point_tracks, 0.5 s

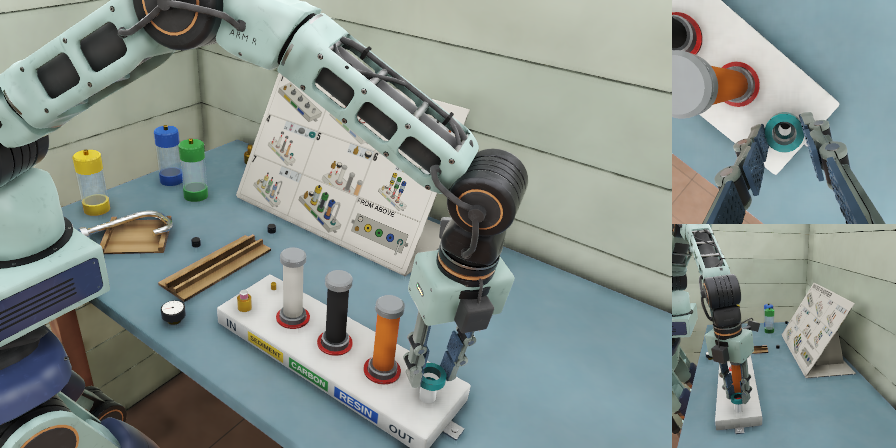R 125 183 750, -9 77 64, 96 -11 26, 36. Base. Camera 1471, 4 -85 -52
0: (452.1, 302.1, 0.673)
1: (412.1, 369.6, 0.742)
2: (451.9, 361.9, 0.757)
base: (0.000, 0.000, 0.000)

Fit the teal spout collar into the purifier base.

0: (448.6, 320.6, 0.688)
1: (410.8, 384.9, 0.757)
2: (447.7, 377.5, 0.771)
